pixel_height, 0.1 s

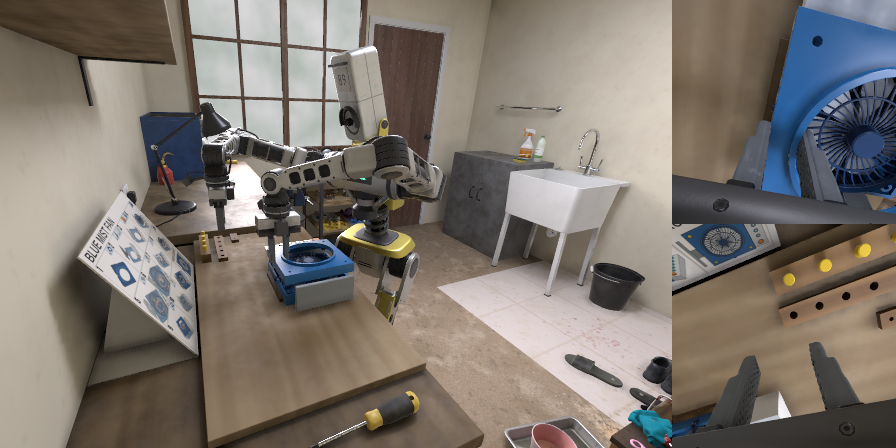R -343 364 917, 0 100 0, -29 0 96, 46. L -142 405 779, 2 100 -5, 91 1 41, 25. Base. Camera 514, 1 36 93, 100 -3 0

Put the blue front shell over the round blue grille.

L279257105500500500486
